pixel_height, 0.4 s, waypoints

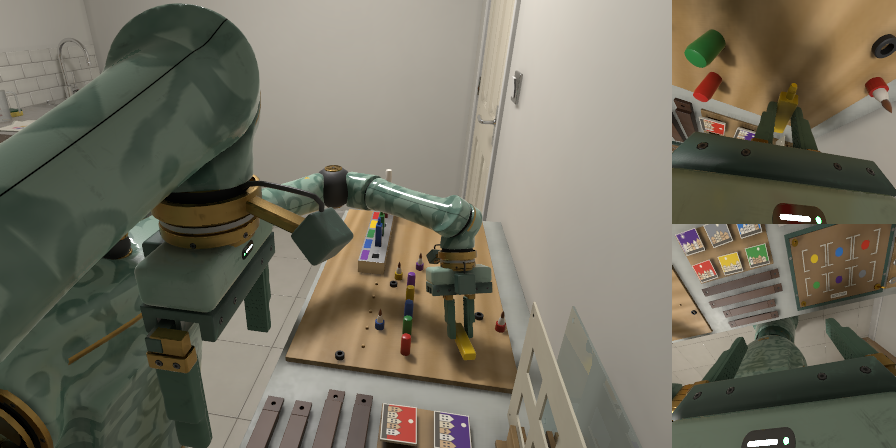R -84 249 262, 0 100 0, -20 0 -98, 110. L 229 536 649, 4 91 -40, 100 -1 8, 21. Base. Camera 590, 0 43 90, 100 1 0

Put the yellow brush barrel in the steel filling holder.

R230364341 L459311094521525500497 B500500500
